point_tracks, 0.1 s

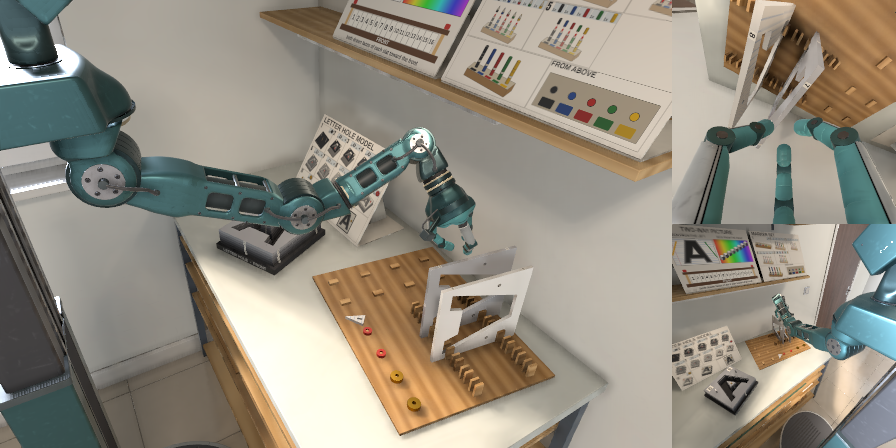R 270 41 1044, 37 69 63, -36 -52 78, 28, tips 0 -23 153, 20 11 153, -19 11 152. Base. Camera 1713, 1 -83 -55
0: (447.2, 202.3, 0.968)
1: (465.7, 248.0, 1.025)
2: (453.2, 235.9, 1.062)
3: (0.000, -0.023, 0.153)
4: (0.020, 0.011, 0.153)
5: (-0.019, 0.011, 0.152)
base: (0.000, 0.000, 0.000)

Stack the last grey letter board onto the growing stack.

0: (446.8, 205.5, 0.973)
1: (465.6, 250.5, 1.029)
2: (453.2, 238.4, 1.067)
4: (0.019, 0.011, 0.152)
5: (-0.019, 0.011, 0.153)
